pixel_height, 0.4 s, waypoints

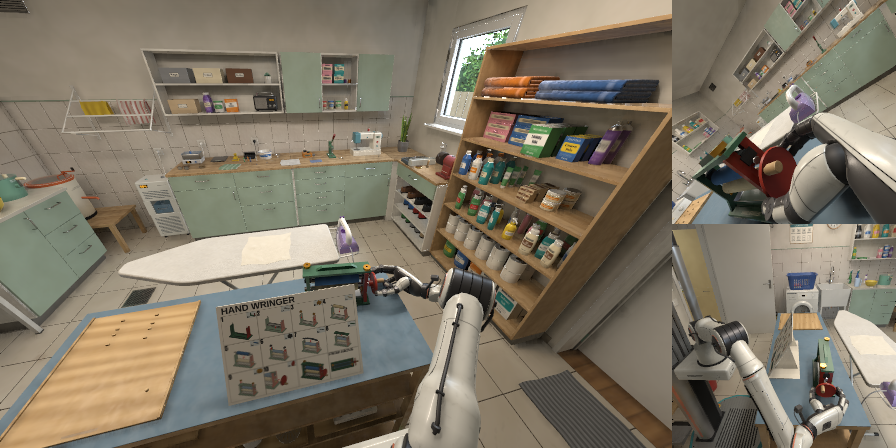R 172 738 697, -97 18 -13, -13 0 99, 88, tips 21 13 177, 34 122 178, 9 122 178, -14 61 79, -31 59 72. Base. Camera 816, 0 53 85, 100 0 0

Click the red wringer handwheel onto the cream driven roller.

R373282079500500500485t502519499i499491500m500491499r500500500l501500500
